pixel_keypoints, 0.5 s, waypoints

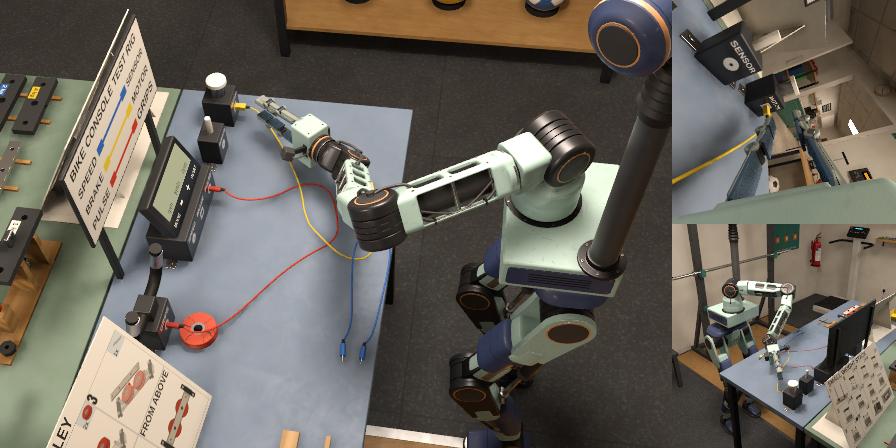R -162 -262 1964, -69 -51 51, -4 -68 -73, 32. Base. Camera 1523, -4 -58 -81

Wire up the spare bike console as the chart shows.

R486388452457359458465328465 B500500500
